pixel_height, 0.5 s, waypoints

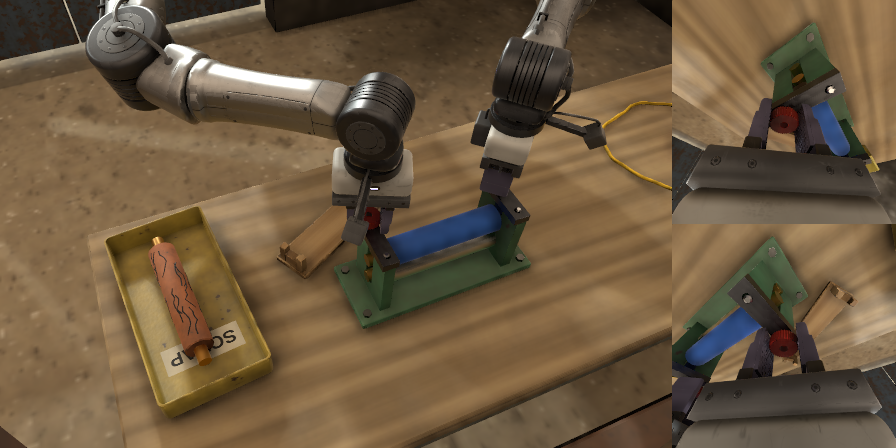R 45 598 490, 0 100 0, -100 0 5, 31. L 229 599 566, 0 100 0, -37 0 -93, 31. Base. Camera 738, 0 78 62, 100 0 0

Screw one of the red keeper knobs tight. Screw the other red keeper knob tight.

R368217140500622500469 L497175139500622500469 B500500500
